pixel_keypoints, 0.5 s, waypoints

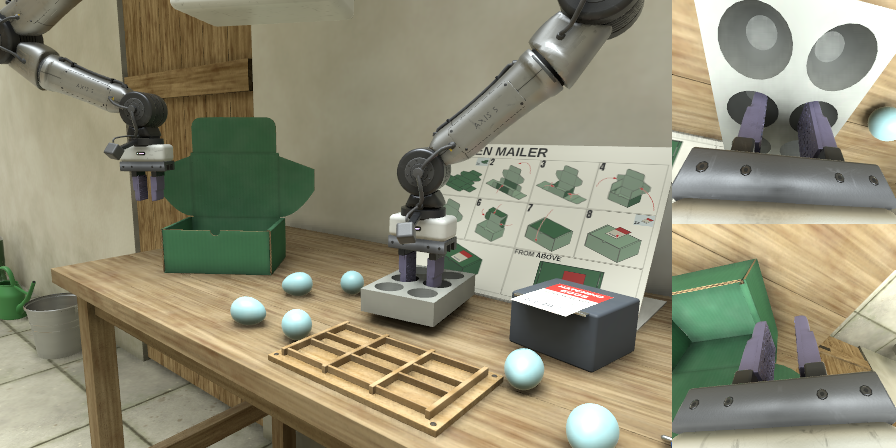R -393 -63 1064, 0 98 18, -100 -1 9, 24. L 137 88 812, 0 98 18, -83 -10 55, 34. Base. Camera 291, 0 -98 -18

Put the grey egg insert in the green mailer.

R310368500 L573401530556508520585511539 B500500500
